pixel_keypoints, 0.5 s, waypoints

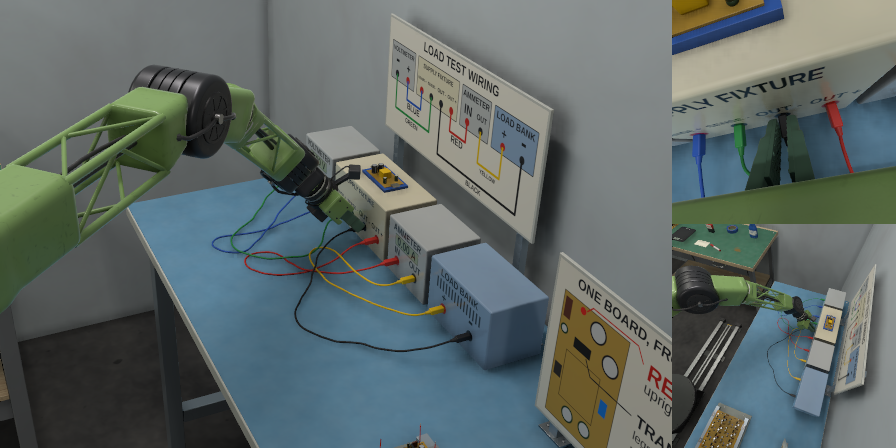R 51 7 1936, 59 52 62, 42 46 -78, 10. Base. Camera 1015, 2 -87 -50

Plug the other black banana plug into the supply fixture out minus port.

R488455498518495501526508496 B500500500
